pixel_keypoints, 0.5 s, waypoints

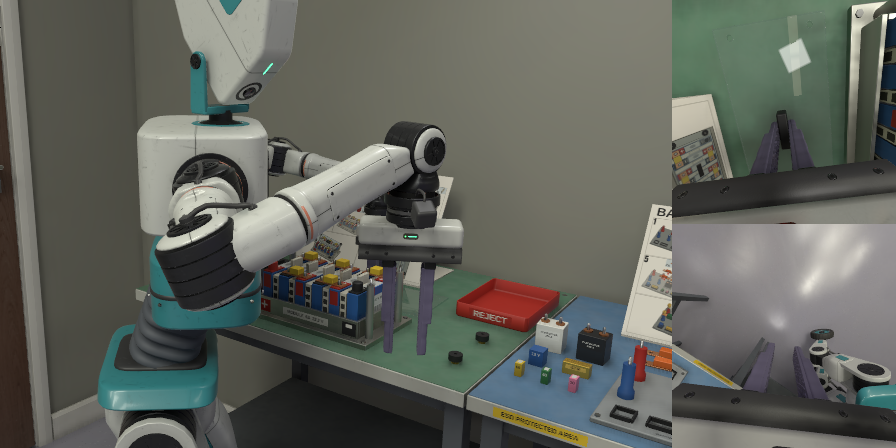R 91 157 927, -2 97 24, -100 -5 8, 32. L 96 154 1712, -3 97 24, -54 19 -82, 16. Base. Camera 1399, 3 -97 -24

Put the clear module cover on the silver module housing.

R572545500587677500548673500 L539499492535572496540568488 B500500500
